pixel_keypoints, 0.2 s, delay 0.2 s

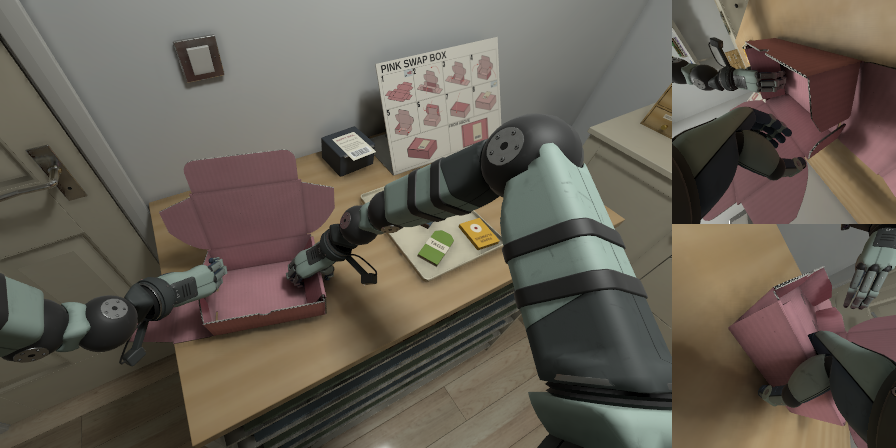R -49 121 718, 0 50 87, -97 21 -12, 45, tips 14 10 104, 17 64 104, 4 71 104, -11 68 102. L -256 96 624, -29 -18 94, -95 14 -26, 34, tips 12 -16 104, 18 -63 106, 4 -63 105, -10 -63 102. Base. Head -14 49. Camera 636, 0 -66 -75

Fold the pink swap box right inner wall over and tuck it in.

R473550509494577507460590506t498496500i502512501m500500501r500502500 L358612513352577512378571509t500496500i500505500m500503500r500502500 B500500500 E500500
